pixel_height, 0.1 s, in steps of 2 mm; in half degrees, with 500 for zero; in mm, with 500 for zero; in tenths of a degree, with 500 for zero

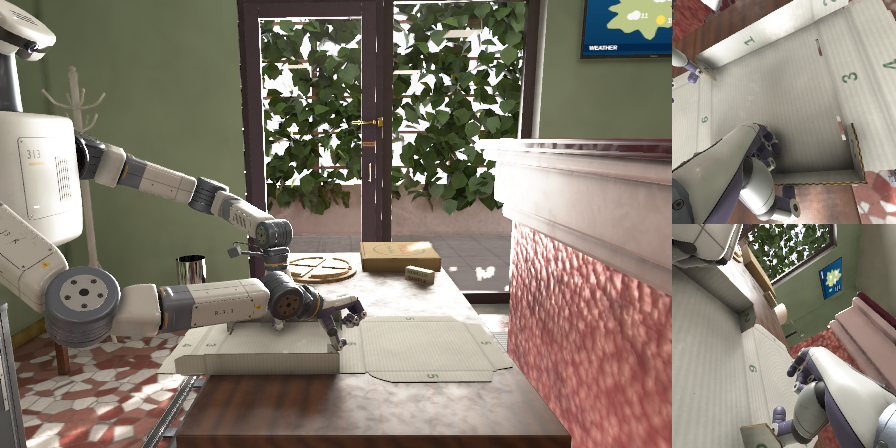R 32 415 922, 50 86 10, 48 -38 79, 29, tips 16 17 107, 16 77 108, 6 44 74, -9 40 66, -21 39 60. L -168 448 1100, -19 88 44, -37 -48 80, 28, tips 16 -17 107, 16 -75 107, 6 -44 74, -10 -40 66, -21 -39 60. Base. Camera 1282, 0 18 98, 100 1 0

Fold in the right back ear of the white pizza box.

R340342430500500501501t500500500i500500500m500500500l500500500 L271323412505500503509t501502499i498483502m500500500r500500499l500500500 B500500500
